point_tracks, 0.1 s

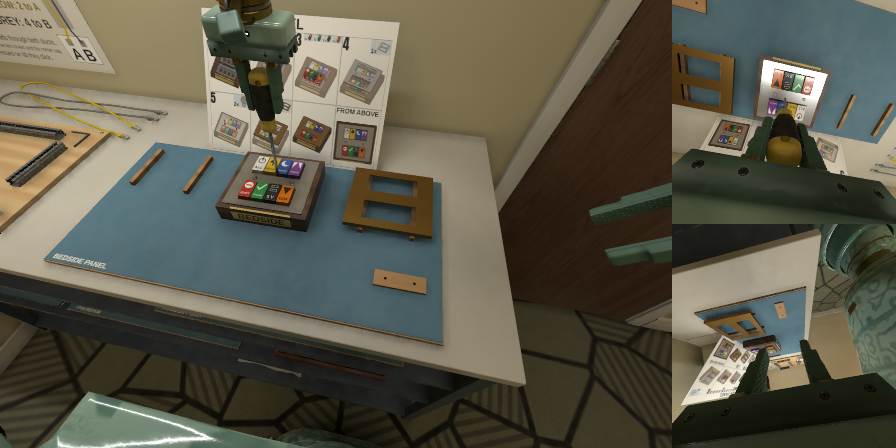R 296 10 312, -69 32 65, -20 78 -59, 44. L -113 -194 467, -1 60 80, -98 -17 12, 33. Base. Head 12 52. Camera 473, 0 -62 -79
0: (809.0, 188.4, 0.234)
1: (602.4, 210.2, 0.331)
2: (624.1, 258.1, 0.293)
10: (246.5, 12.9, 0.371)
11: (248.5, 99.4, 0.470)
12: (279.8, 103.4, 0.463)
base: (0.000, 0.000, 0.000)
head: (0.208, 0.908)

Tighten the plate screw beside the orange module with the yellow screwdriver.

0: (809.3, 188.5, 0.234)
1: (602.6, 210.4, 0.330)
2: (624.3, 258.2, 0.293)
10: (252.6, 14.0, 0.370)
11: (256.4, 103.7, 0.463)
12: (281.7, 100.8, 0.469)
